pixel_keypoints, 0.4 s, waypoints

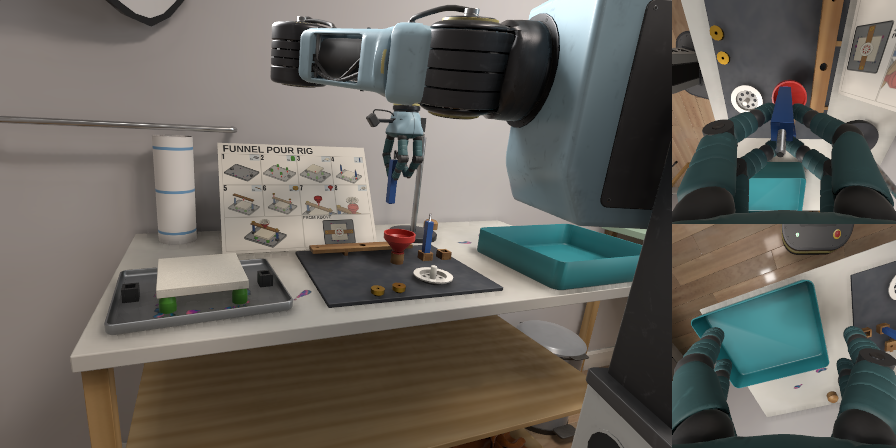R 570 -142 839, -6 96 26, -100 -5 -4, 112, tips 19 -66 131, 19 66 131, -19 66 131, -19 -66 131. L 147 -117 870, -5 96 26, -32 -27 91, 10, tips 18 13 130, 19 -14 131, -19 -5 128, -19 7 128. Base. Camera 338, 6 -96 -26

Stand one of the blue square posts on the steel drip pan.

R770317500 L522350447517434443520437453t500488495i500520491m500509496r500491496 B500500500
